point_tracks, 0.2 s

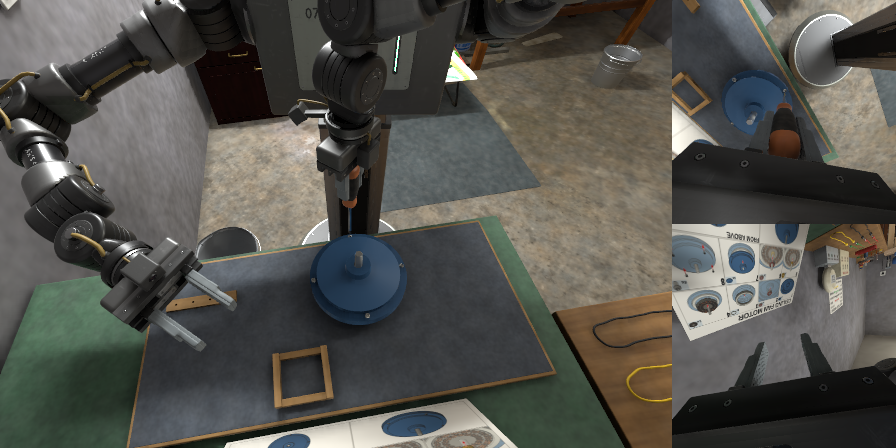R -154 119 410, 86 44 -27, 51 -71 48, 46. L 25 -67 596, 3 58 81, 59 -67 45, 29. Base. Camera 672, -4 -58 -81
0: (141.6, 273.1, 0.443)
1: (190.1, 343.4, 0.394)
2: (227.7, 297.5, 0.426)
10: (348.6, 131.3, 0.499)
11: (356.4, 177.1, 0.607)
12: (340.8, 193.9, 0.585)
base: (0.000, 0.000, 0.000)

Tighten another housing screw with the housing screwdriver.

0: (142.0, 272.9, 0.444)
1: (190.5, 343.2, 0.395)
2: (228.1, 297.3, 0.427)
10: (349.1, 123.6, 0.480)
11: (351.8, 177.0, 0.582)
12: (346.5, 184.6, 0.572)
